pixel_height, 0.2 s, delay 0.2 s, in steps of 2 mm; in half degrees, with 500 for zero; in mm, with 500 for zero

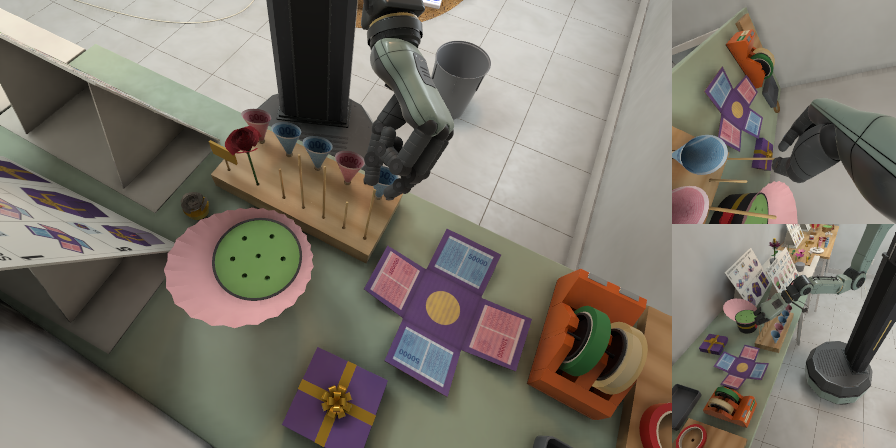R 80 420 284, -39 76 -52, 68 -15 -72, 4, tips 19 39 149, 21 73 150, 8 52 89, -13 48 80. Camera 1369, 3 89 46, 100 -4 0

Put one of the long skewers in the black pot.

R376190468500510500499t500500500i500501500m500500499r500500499
